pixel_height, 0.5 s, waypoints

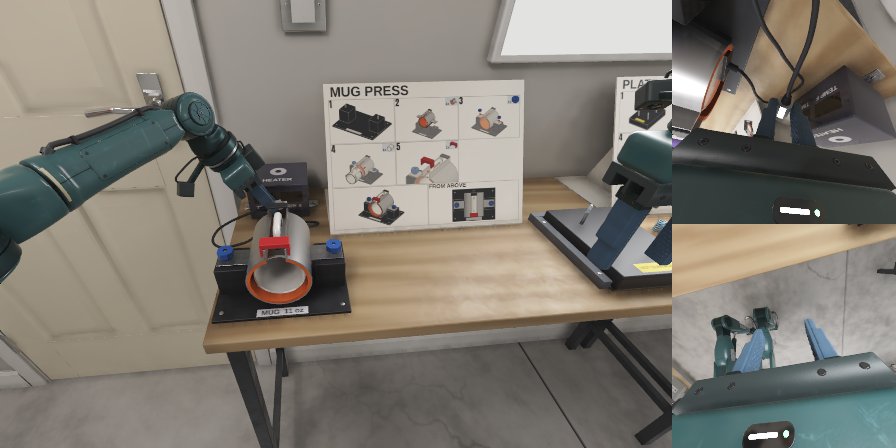R 302 212 242, 0 100 0, 100 0 10, 56. L -129 329 522, 45 86 22, -43 0 90, 19. Base. Head -5 36. Camera 409, 0 59 81, 100 0 0

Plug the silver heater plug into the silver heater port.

R631251197501500500500 L269196089511509505481 B500500500
